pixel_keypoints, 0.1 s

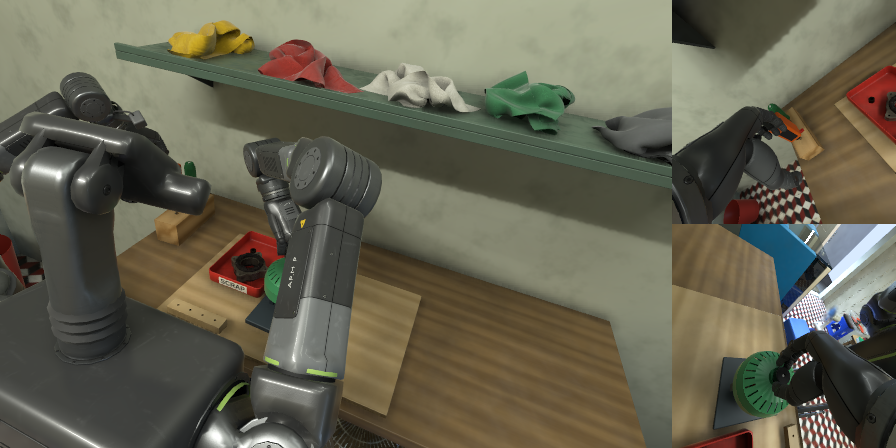R -87 74 821, -11 82 56, 62 50 -61, 24, tips 13 26 124, 23 64 125, 7 65 124, -10 43 56, -22 41 51. L -447 -128 918, -11 82 56, -36 49 -79, 69, tips 15 -5 124, 21 -89 125, 5 -89 125, -12 -89 122, -27 -91 109. Base. Camera 711, 11 -82 -56

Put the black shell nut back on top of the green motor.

R461480500451541502465560497t500499500i500502500m500502500r500500500l501499501 L305347499298431496328408502t500500500i500500500r500499500l500500500 B500500500
